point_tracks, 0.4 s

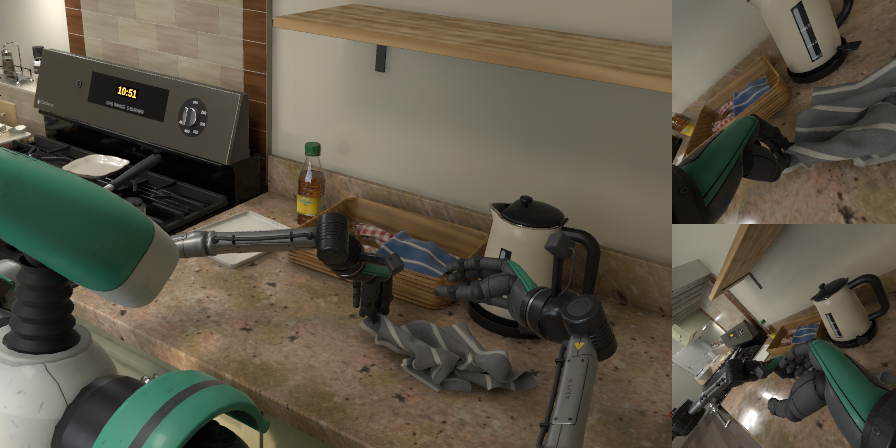R 163 80 1016, -90 4 43, 39 -36 85, 50, tips 15 14 125, 21 79 126, 4 79 126, -12 80 122, -28 81 109. L 68 166 1266, 1 91 41, -55 35 -76, 0, tips 15 -46 122, 22 -58 125, 4 -55 123, -13 -53 122, -27 -55 110. Base. Camera 1638, 4 -91 -42
0: (535.8, 278.9, 0.964)
1: (443.2, 290.4, 0.986)
2: (455.6, 269.3, 1.046)
3: (0.015, 0.014, 0.125)
4: (0.021, 0.079, 0.126)
5: (0.004, 0.079, 0.126)
6: (-0.012, 0.080, 0.122)
7: (-0.028, 0.081, 0.109)
10: (373.9, 256.3, 1.217)
11: (370.4, 319.2, 1.259)
12: (376.2, 314.2, 1.274)
13: (0.015, -0.046, 0.122)
14: (0.022, -0.058, 0.125)
15: (0.004, -0.055, 0.123)
16: (-0.013, -0.053, 0.122)
17: (-0.027, -0.055, 0.110)
base: (0.000, 0.000, 0.000)

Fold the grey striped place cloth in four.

0: (535.7, 279.0, 0.964)
1: (443.1, 290.5, 0.987)
2: (455.6, 269.4, 1.046)
7: (-0.028, 0.082, 0.109)
10: (374.0, 254.7, 1.216)
11: (370.5, 317.7, 1.258)
12: (376.3, 312.7, 1.273)
13: (0.017, -0.057, 0.117)
14: (0.021, -0.048, 0.121)
15: (0.004, -0.054, 0.123)
